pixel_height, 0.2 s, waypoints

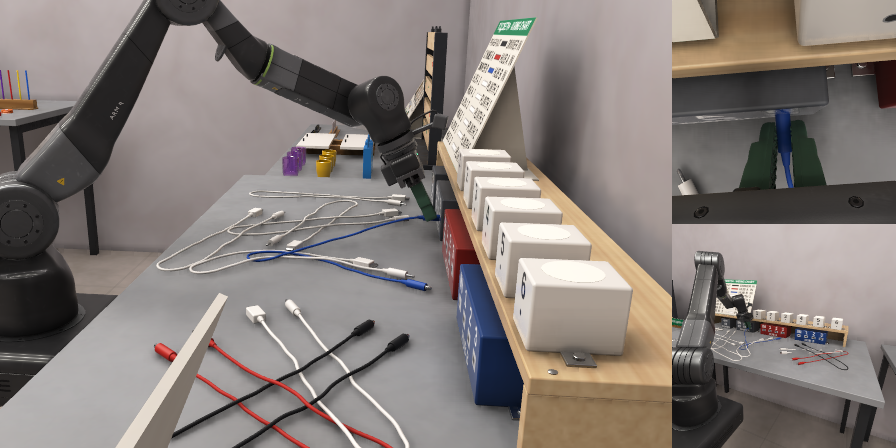R 174 316 1150, 45 89 -4, -8 0 -100, 11. Base. Camera 362, 0 28 96, 100 -1 0

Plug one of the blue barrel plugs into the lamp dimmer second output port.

R428210047500500500512 B500500500
